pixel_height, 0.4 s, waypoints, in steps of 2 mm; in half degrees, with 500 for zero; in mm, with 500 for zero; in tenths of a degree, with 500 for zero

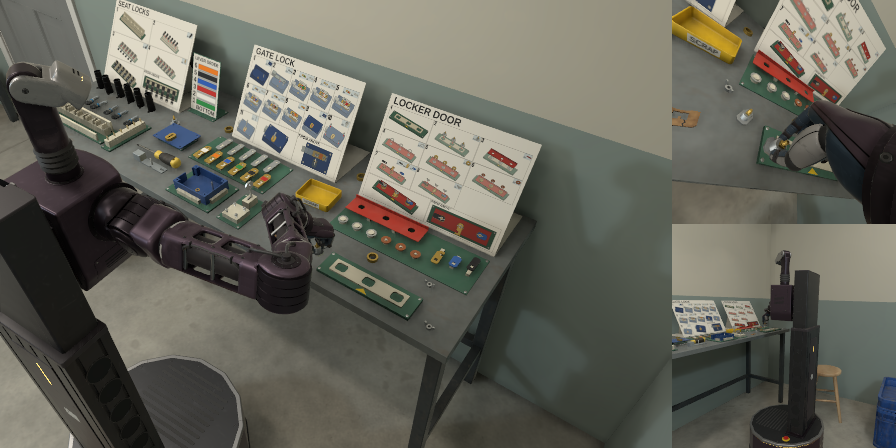R -43 930 910, 0 100 0, 83 0 56, 5, tips 13 27 104, 13 51 105, 6 38 53, -8 34 48, -18 34 44. Base. Camera 1803, 0 68 73, 100 0 0

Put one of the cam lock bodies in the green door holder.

R358262440500478501495t501510497i502491497m500500500r500500500l500501499 B500500500
